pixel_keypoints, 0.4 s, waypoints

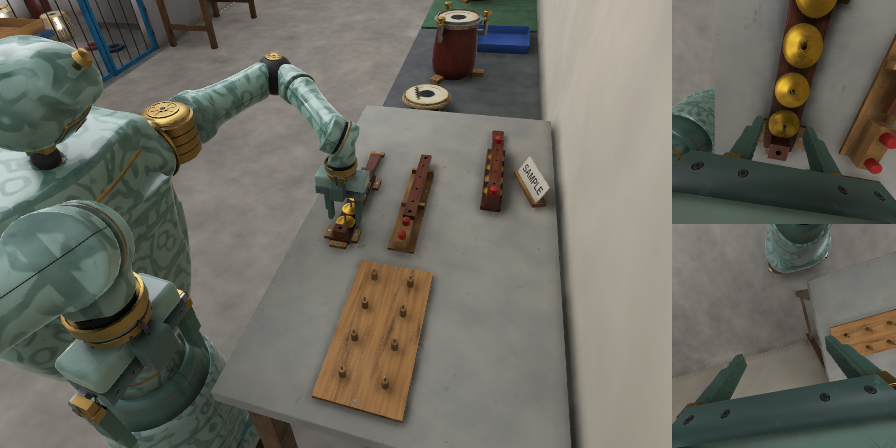R -192 176 481, 7 73 68, 37 -65 66, 110. L 21 -21 1013, 7 73 68, 95 17 -28, 55. Base. Camera 713, -7 -73 -68

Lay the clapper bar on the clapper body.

R282641500 L527387498542455499515449497 B500500500
